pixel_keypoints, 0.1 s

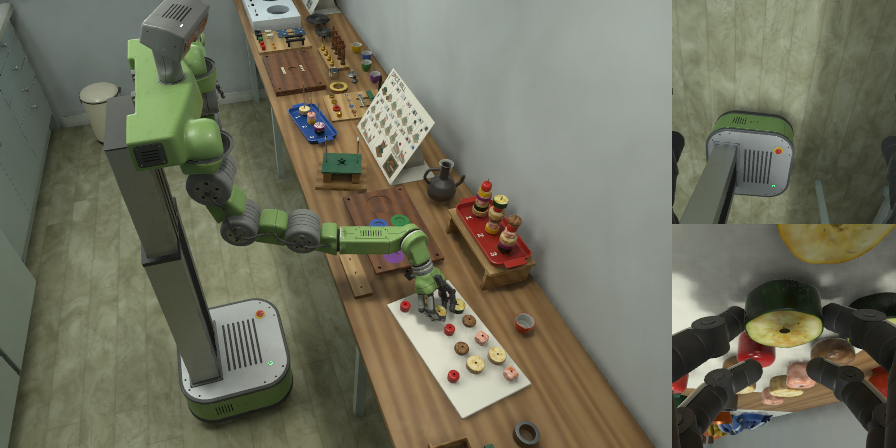R 317 262 1494, 41 86 30, 69 -51 51, 41, tips 18 -28 146, 18 29 147, -18 22 146, -18 -22 145. L -559 -542 2135, 0 70 71, 93 -26 26, 126, tips 18 74 147, 18 -74 147, -18 -74 147, -18 74 147. Base. Camera 2141, 0 -70 -71

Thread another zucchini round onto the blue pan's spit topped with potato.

R587563491599620494606606490t500506499i500492499m500500500r500500500 L363271500 B500500500
